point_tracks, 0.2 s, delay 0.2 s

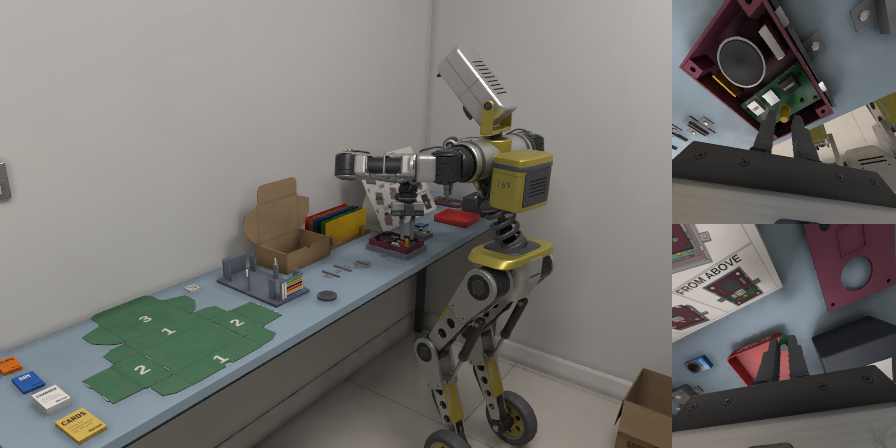R 481 -135 2390, 0 95 32, 77 -20 60, 12. L 250 42 1960, 0 99 13, 100 0 2, 23. Base. Camera 727, 0 -95 -32
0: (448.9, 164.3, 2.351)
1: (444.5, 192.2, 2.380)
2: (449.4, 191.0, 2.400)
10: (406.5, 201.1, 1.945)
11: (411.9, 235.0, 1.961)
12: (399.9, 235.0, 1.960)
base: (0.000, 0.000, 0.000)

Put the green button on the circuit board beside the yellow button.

0: (442.9, 165.9, 2.265)
1: (439.9, 194.8, 2.296)
2: (442.1, 193.8, 2.311)
10: (394.4, 188.3, 1.919)
11: (405.8, 221.9, 1.947)
12: (383.4, 223.2, 1.932)
